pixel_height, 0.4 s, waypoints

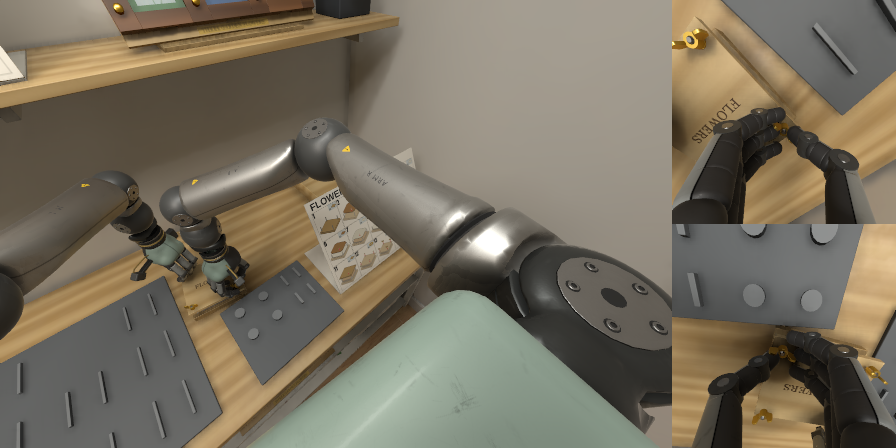R -285 630 329, -1 100 0, -62 -1 -78, 16, tips 0 -14 144, 23 12 146, 0 19 147, -23 12 146. L -449 628 366, 0 100 0, -97 0 23, 8, tips 0 13 144, 23 -8 144, 0 -12 146, -23 -8 144. Base. Head -34 49. Camera 696, 0 75 66, 100 0 0

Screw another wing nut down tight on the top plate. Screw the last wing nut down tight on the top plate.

R235283060500499499485t500503499i500500500m500493499r500500500 L181270068500523500492t500497499i500499501m500505499r500499501 B500500500 E501500
